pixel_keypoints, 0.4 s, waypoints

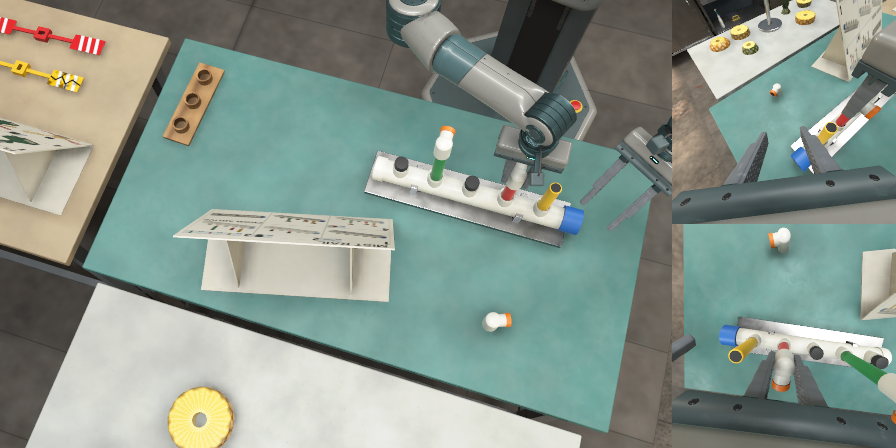R 371 -93 1395, 4 32 95, -95 -28 13, 33. L 518 -25 1327, -44 64 63, -64 -71 27, 59. Base. Camera 1476, -4 -33 -94

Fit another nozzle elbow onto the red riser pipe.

R689398511686439511666431510 L806417500747459500777501500 B500500500
